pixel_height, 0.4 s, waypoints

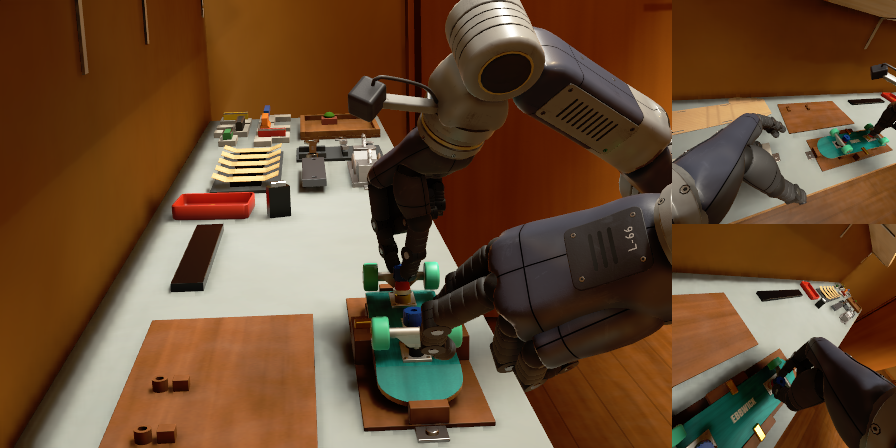R 53 267 865, -2 100 0, -47 -1 88, 4, tips 16 33 124, 16 60 126, 6 45 62, -10 42 56, -22 42 51. L 111 210 540, -3 71 71, 100 0 4, 92, tips 15 7 124, 24 -100 125, 7 -100 126, -10 -40 66, -22 -39 59. Base. Camera 331, -1 26 97, 100 3 0

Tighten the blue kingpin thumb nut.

R402261063500524499496t502513496i502487496m500500500r500500500l500500500 L531327121500500500501t500500500i500500500r500500500l500500500 B500500500
